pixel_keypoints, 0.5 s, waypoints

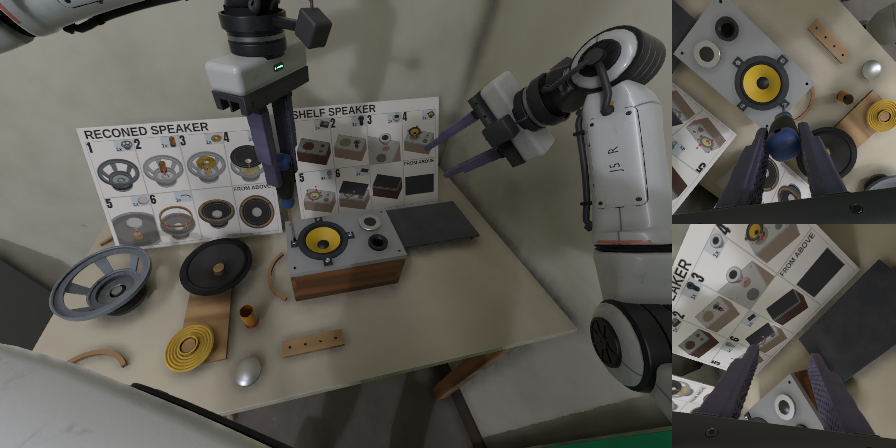R 215 -133 525, -37 17 91, 62 78 10, 57. L -87 -85 418, 1 70 72, -46 64 -61, 33. Base. Head 18 46. Camera 535, 0 -70 -72

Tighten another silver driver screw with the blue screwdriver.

R659355501593378500615423500 L432304500448425525443416477 B500500500 E500500
